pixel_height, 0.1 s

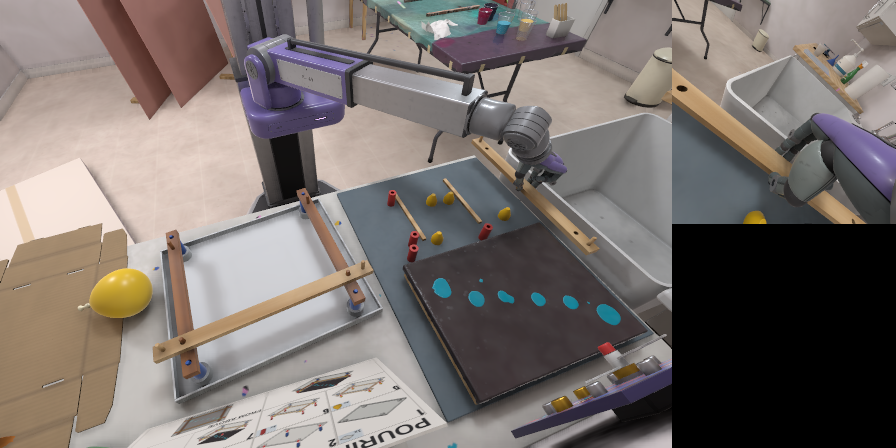R 462 555 586, 3 100 1, 94 -3 33, 23, tips 15 27 121, 23 65 123, 6 65 123, -8 30 72, -16 29 65. Base. Camera 639, -2 76 64, 100 3 0

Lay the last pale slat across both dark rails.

R529178101500500500485t502520493i498488497m500491496r500500498l501500502 B500500500
